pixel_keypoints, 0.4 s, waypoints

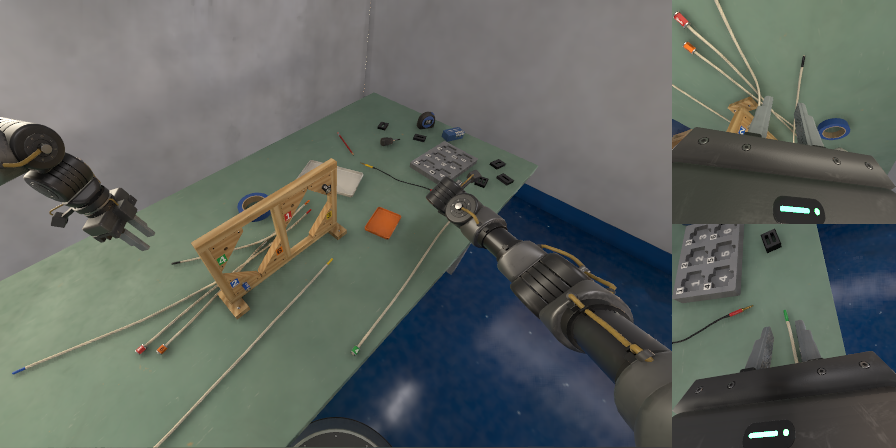R 370 -58 900, 47 5 88, 74 52 -43, 32. L -460 36 701, 27 60 75, -10 -76 64, 32. Base. Head 0 50. Camera 724, 0 -64 -77

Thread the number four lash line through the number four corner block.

R612485553609483546621493553 L267473500 E499500
